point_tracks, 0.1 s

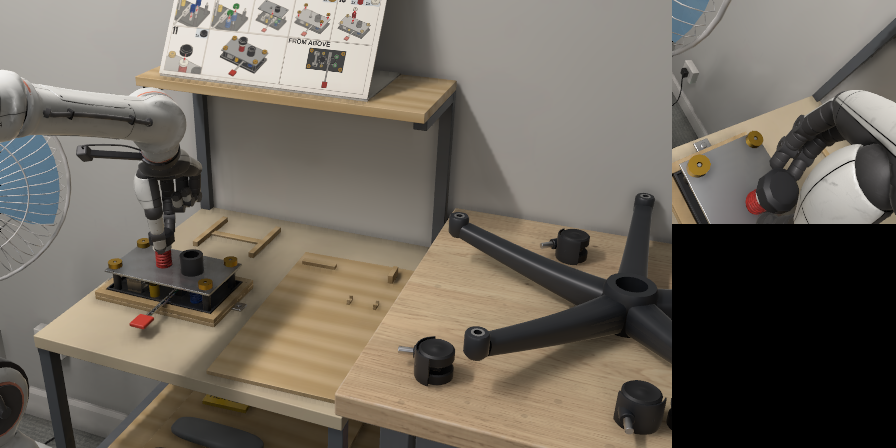R -317 17 1474, 0 90 43, -12 -43 90, 48, tips 21 32 176, 34 101 178, 8 101 178, -14 57 93, -31 56 85. Base. Camera 785, 1 -90 -44
0: (153.7, 170.8, 1.423)
1: (158.6, 240.8, 1.444)
2: (161.3, 224.4, 1.505)
3: (0.021, 0.032, 0.176)
4: (0.034, 0.101, 0.178)
5: (0.008, 0.101, 0.178)
6: (-0.014, 0.057, 0.093)
7: (-0.031, 0.056, 0.085)
base: (0.000, 0.000, 0.000)

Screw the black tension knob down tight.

0: (154.4, 170.6, 1.422)
1: (163.0, 239.2, 1.448)
2: (157.2, 225.4, 1.499)
3: (0.021, 0.037, 0.176)
4: (0.034, 0.097, 0.178)
5: (0.009, 0.096, 0.178)
6: (-0.014, 0.057, 0.094)
7: (-0.030, 0.056, 0.085)
